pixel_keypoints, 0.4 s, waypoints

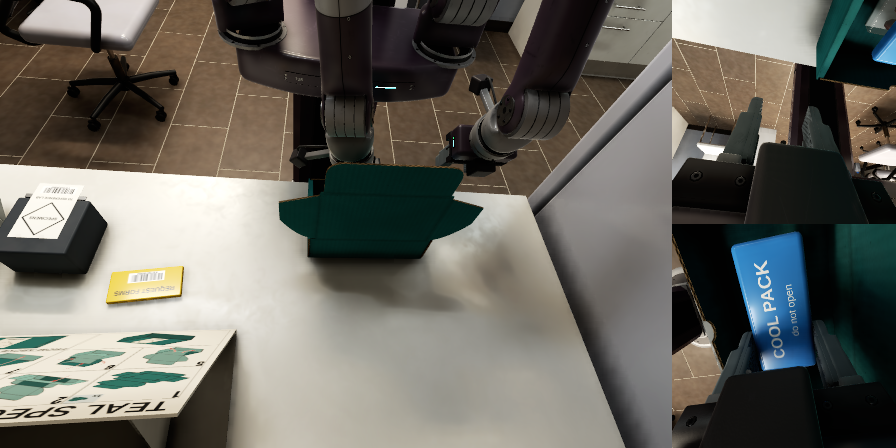R 39 -32 666, 10 55 83, 3 83 -55, 58. L 222 -113 653, -9 11 99, -100 -4 -9, 44. Base. Camera 607, 10 -55 -83

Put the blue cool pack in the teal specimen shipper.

R512433556515470544518514551 L650374500 B500500500
